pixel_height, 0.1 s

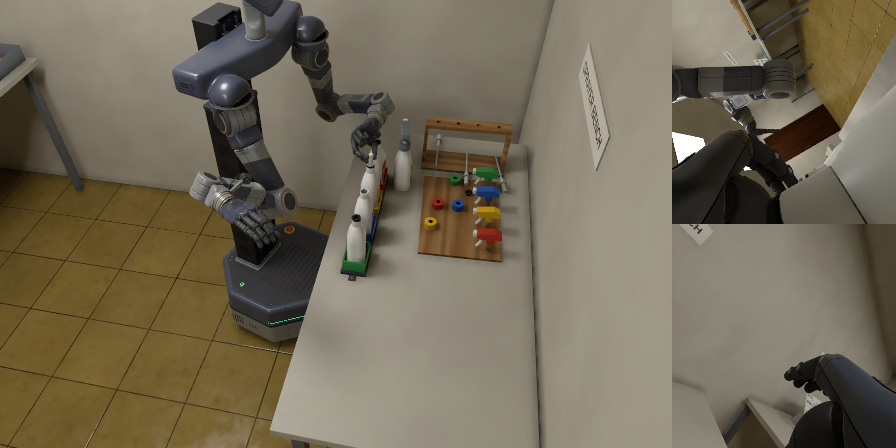R -201 1022 971, 54 65 -54, 46 -76 -46, 96, tips 15 -12 123, 21 106 124, 4 106 125, -13 107 122, -28 104 102. L 79 1110 1411, 27 17 -95, 96 -1 27, 8, tips 15 -34 124, 24 -57 125, 6 -57 125, -10 -43 56, -22 -42 51. Base. Camera 1331, -2 71 71, 100 3 0

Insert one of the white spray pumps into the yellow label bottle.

R266239309t500500500r500500500 L368158213500500500492t502485495i499508497m500506497r500500500l500500500 B500500500
